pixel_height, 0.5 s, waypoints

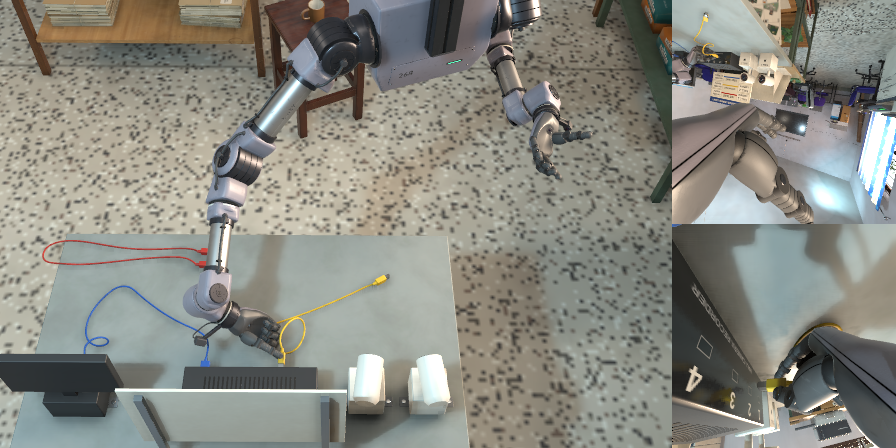R -122 1559 753, 80 9 -60, 24 87 44, 0, tips 14 36 124, 21 58 125, 5 45 63, -12 43 56, -28 40 50. L 550 1270 1122, 40 -50 -77, 64 -45 62, 96, tips 15 12 123, 26 -105 124, 5 -106 125, -16 -106 122, -40 -102 103. Base. Camera 1605, 1 81 59, 100 -1 0

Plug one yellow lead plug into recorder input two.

R277356046488493506499t506524490i498477488m500500500r500500500l500500500 L570153335t500500500 B500500500
